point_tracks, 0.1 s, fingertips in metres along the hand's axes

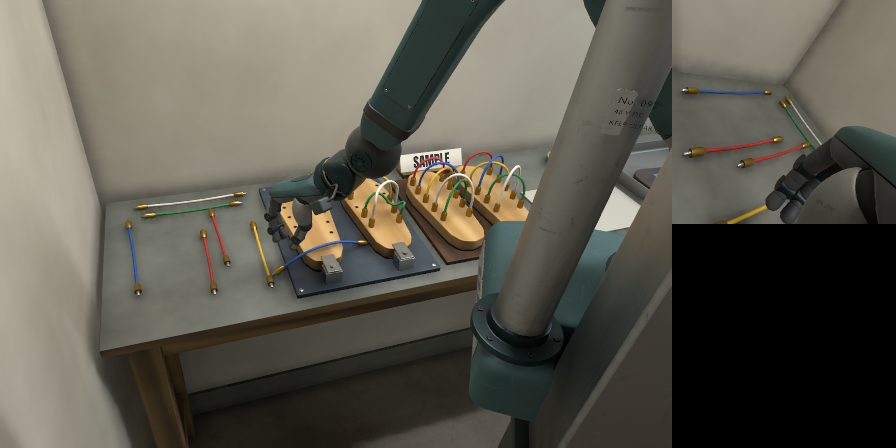R -82 24 830, -18 82 54, -76 -46 45, 16, tips 15 31 124, 21 62 126, 4 63 125. Base. Camera 612, 6 -79 -61
0: (294.8, 173.8, 0.765)
1: (293.2, 242.6, 0.822)
2: (277.4, 232.2, 0.838)
3 thumb: (0.015, 0.031, 0.124)
4 index: (0.021, 0.062, 0.126)
5 middle: (0.004, 0.063, 0.125)
base: (0.000, 0.000, 0.000)

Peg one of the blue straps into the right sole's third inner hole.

0: (305.0, 175.1, 0.777)
1: (296.6, 244.6, 0.827)
2: (280.9, 231.2, 0.848)
3 thumb: (0.015, 0.028, 0.124)
4 index: (0.021, 0.064, 0.126)
5 middle: (0.004, 0.065, 0.126)
